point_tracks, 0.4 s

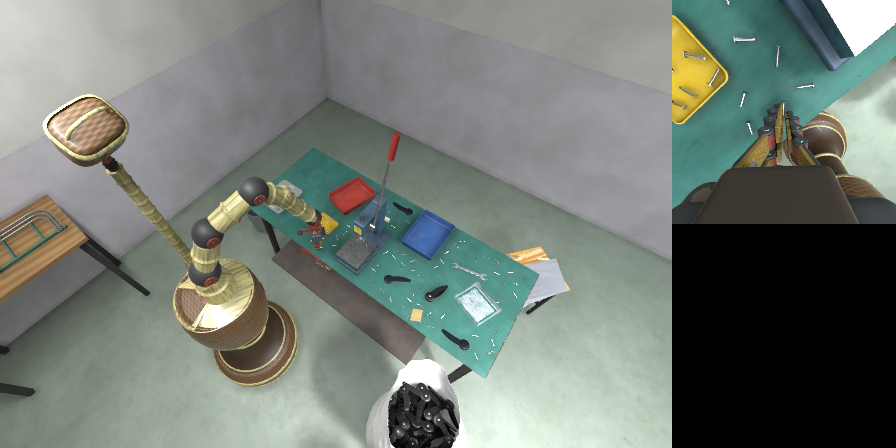R -96 124 1780, 4 56 83, 20 81 -55, 3. Base. Camera 2293, -4 -56 -83
0: (315.2, 234.1, 1.681)
1: (316.9, 244.0, 1.787)
2: (317.6, 247.6, 1.774)
base: (0.000, 0.000, 0.000)

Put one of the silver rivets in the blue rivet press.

0: (315.1, 232.9, 1.643)
1: (319.8, 241.3, 1.751)
2: (319.7, 244.8, 1.742)
